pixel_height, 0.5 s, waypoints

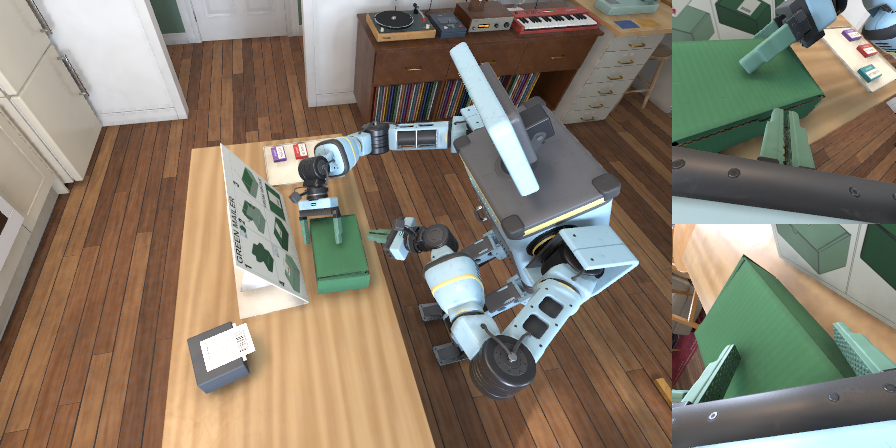R -28 862 612, 12 67 -73, -85 46 28, 102. L 117 823 602, -72 51 47, 47 -13 87, 4. Base. Camera 933, 1 79 61, 100 -1 0

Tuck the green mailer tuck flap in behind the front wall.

R320237084501492509499 L378250117461516511506 B500500500
